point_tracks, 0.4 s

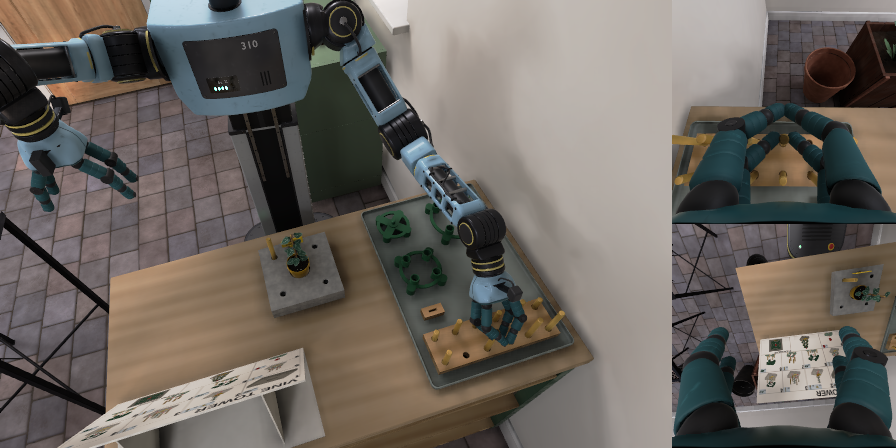R -410 -56 695, 6 58 81, 99 -16 5, 112, tips 19 -66 131, 19 66 131, -19 66 131, -19 -66 131. L 329 220 832, 24 96 17, -96 26 -12, 0, tips 18 6 130, 19 -6 130, -19 -11 131, -19 12 131. Base. Camera 951, -6 -58 -81
0: (43.6, 134.8, 0.598)
1: (48.3, 195.5, 0.692)
2: (128.5, 182.9, 0.698)
3: (0.019, -0.066, 0.131)
4: (0.019, 0.066, 0.131)
5: (-0.019, 0.066, 0.131)
6: (-0.019, -0.066, 0.131)
10: (489.7, 277.4, 0.812)
11: (495.9, 335.3, 0.831)
12: (505.1, 332.4, 0.833)
13: (0.018, 0.006, 0.130)
14: (0.019, -0.006, 0.130)
15: (-0.019, -0.011, 0.131)
16: (-0.019, 0.012, 0.131)
base: (0.000, 0.000, 0.000)

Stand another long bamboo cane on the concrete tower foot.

0: (43.6, 134.7, 0.598)
1: (48.3, 195.4, 0.692)
2: (128.5, 182.8, 0.698)
10: (494.5, 256.2, 0.766)
11: (492.9, 318.8, 0.785)
12: (503.4, 317.4, 0.785)
13: (0.018, 0.005, 0.130)
14: (0.019, -0.003, 0.129)
15: (-0.019, -0.005, 0.130)
16: (-0.019, 0.006, 0.129)
